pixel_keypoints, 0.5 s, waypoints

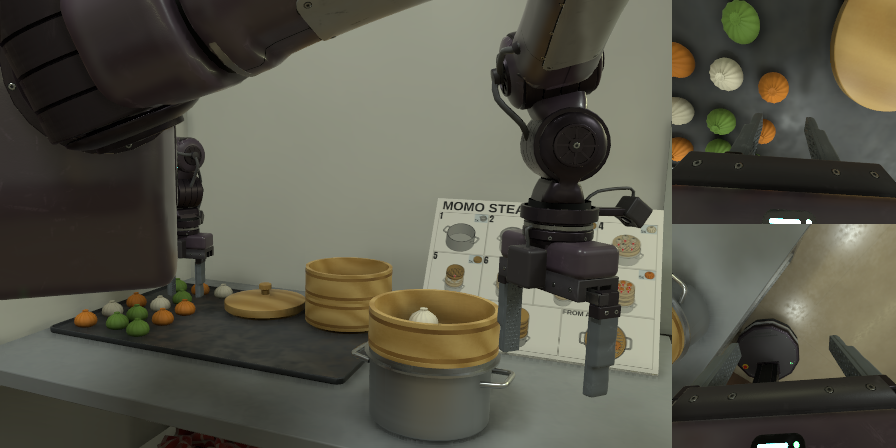R 208 132 600, -1 99 15, 38 14 -92, 110. L -315 139 1286, -1 99 15, 98 4 -20, 52. Base. Camera 400, 1 -99 -15

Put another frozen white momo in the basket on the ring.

R718519500668668500761737500 L322508548339590546309586548
